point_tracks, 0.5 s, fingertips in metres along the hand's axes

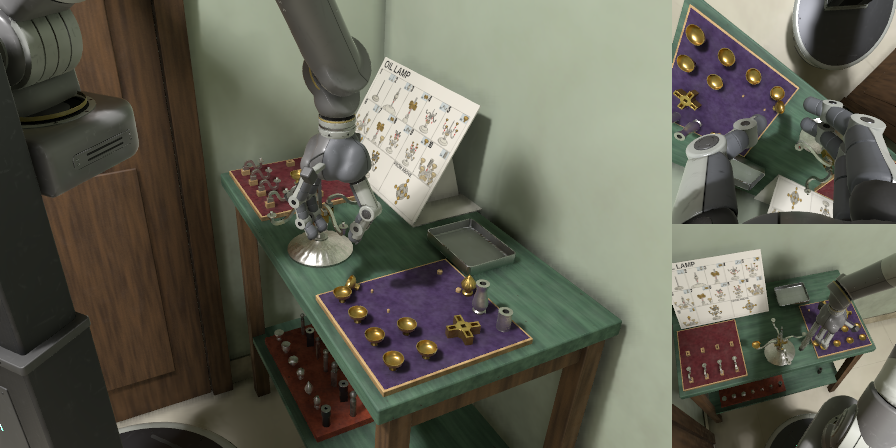R 3 3 1061, 0 86 51, -85 -27 46, 46, tips 0 -36 176, 30 34 178, 0 33 178, -30 123 159. Base. Camera 712, -1 -86 -51
0: (336.3, 162.2, 0.999)
1: (352.8, 229.7, 1.046)
2: (320.9, 219.6, 1.076)
3 thumb: (0.000, -0.036, 0.176)
4 index: (0.030, 0.034, 0.178)
5 middle: (0.000, 0.033, 0.178)
6 ring: (-0.030, 0.123, 0.159)
base: (0.000, 0.000, 0.000)

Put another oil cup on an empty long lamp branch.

0: (341.6, 209.5, 1.035)
1: (357.7, 272.4, 1.083)
2: (326.2, 262.2, 1.111)
6 ring: (-0.030, 0.125, 0.156)
